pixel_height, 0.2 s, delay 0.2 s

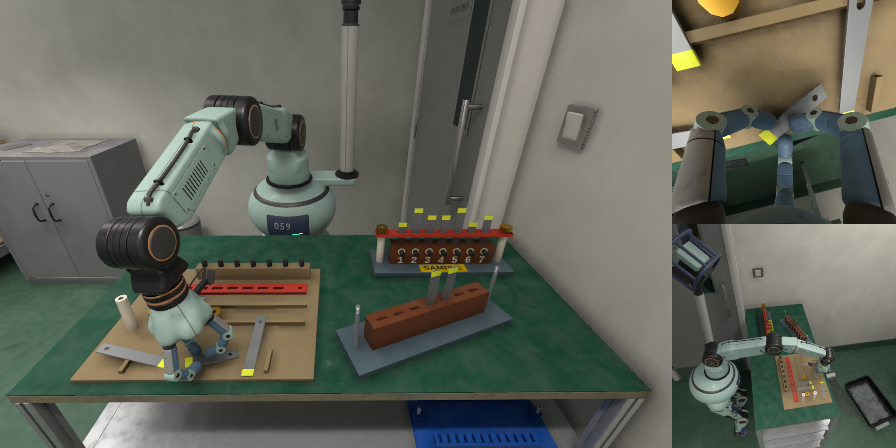R -235 470 372, 13 99 4, 74 -7 -66, 19, tips 0 -19 132, 12 7 131, -16 11 133. Base. Camera 493, 0 47 88, 100 0 0

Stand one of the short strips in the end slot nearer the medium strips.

R209343056500500500485t500502499i501501500m502496498 B500500500
